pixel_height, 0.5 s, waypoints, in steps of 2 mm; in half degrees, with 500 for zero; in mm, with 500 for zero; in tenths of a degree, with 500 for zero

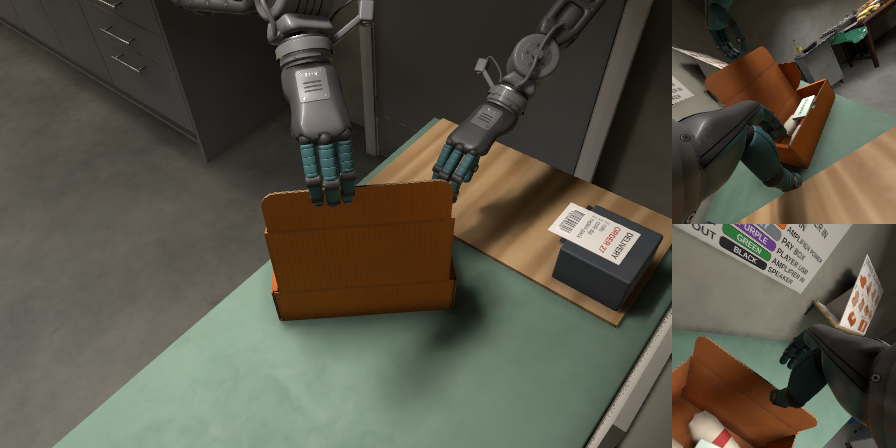R -37 479 506, 3 99 -16, 14 -16 -98, 44, tips 15 17 124, 21 76 125, 4 77 125, -12 77 121. L 140 675 692, -23 95 -22, 67 32 67, 66, tips 15 -6 124, 22 -88 126, 4 -87 125, -12 -88 122. Base. Camera 1608, -6 74 67, 100 8 0

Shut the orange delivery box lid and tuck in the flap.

R355206565499500499500t500500500i500500500m500500500r500500500 L485186452495541507499t501500500i500499500m500500500r500499500 B500500500
